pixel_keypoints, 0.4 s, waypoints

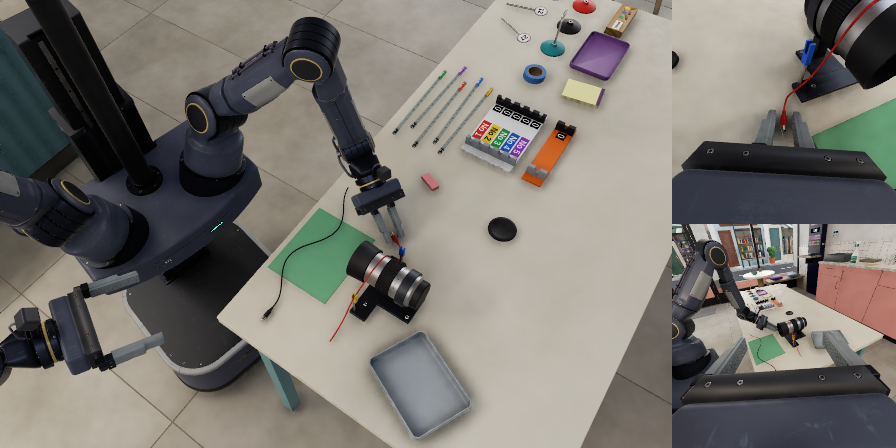R -299 130 861, 86 -30 41, 49 72 -50, 110. L 135 25 1300, 39 92 9, -89 40 -21, 23. Camera 1129, -5 -54 -84

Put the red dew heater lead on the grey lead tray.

R225669500 L537444500552517502560512498
